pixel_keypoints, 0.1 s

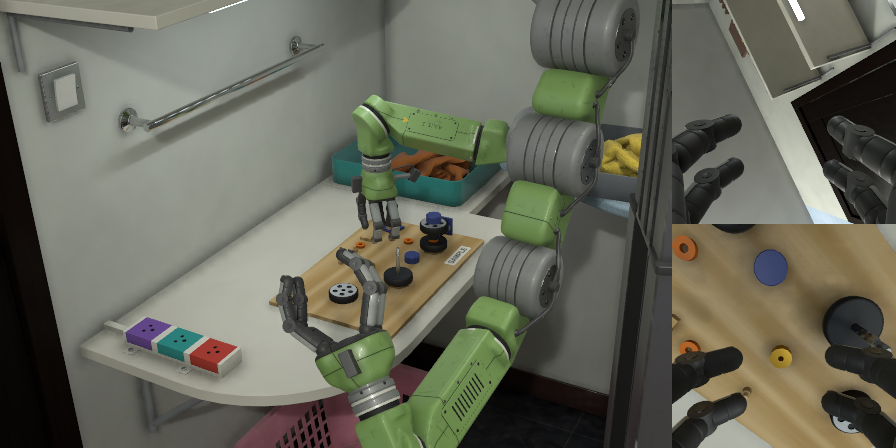R 89 20 1865, 5 90 44, 25 41 -87, 53, tips 19 -34 134, 18 35 135, -18 34 135, -18 -35 135. L -19 61 1112, -39 -90 21, -87 43 23, 61, tips 19 39 147, 18 -39 147, -18 -39 147, -18 39 147. Base. Camera 1697, -4 -90 -44

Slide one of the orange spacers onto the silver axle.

R528437527525504525534524529t500499500i500500500m500501501r500500500 L522705500454593501514550500t500500500i500500500m500499500r500501500 B500500500
